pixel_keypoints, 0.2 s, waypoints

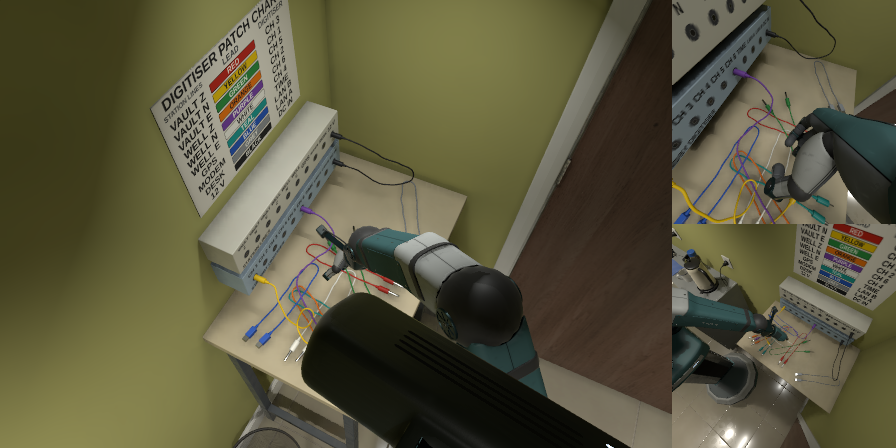R -7 108 1139, -54 58 61, 48 -38 79, 19, tips 17 23 106, 17 71 108, 6 44 74. Base. Camera 2004, -4 -57 -82

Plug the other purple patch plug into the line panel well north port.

R512502530495562533498542535t500496500i500503500m501500500 B500500500
